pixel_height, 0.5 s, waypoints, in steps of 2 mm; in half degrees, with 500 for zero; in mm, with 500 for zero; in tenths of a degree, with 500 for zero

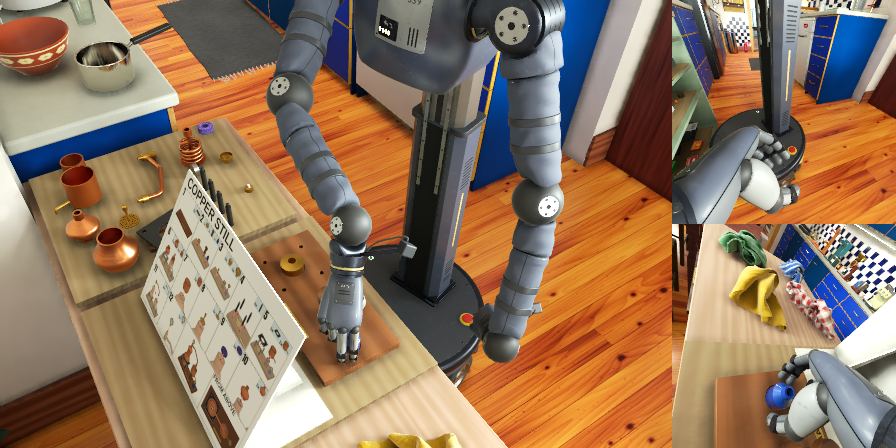R 24 915 633, 0 100 1, -15 1 -99, 49, tips 15 15 124, 24 79 125, 6 79 125, -10 40 62, -22 40 56. L 404 1174 853, 55 79 29, 48 -1 -88, 37, tips 15 -21 124, 21 -72 126, 4 -73 125, -13 -73 121, -28 -75 109. Base. Camera 1758, 0 70 72, 100 0 0

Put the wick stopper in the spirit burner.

R350331433500500500501t500500500i500500500m500500500r500500503l500500504 L503325292500500500501t500500500i500500500m500500500r500500500l500500500 B500500500
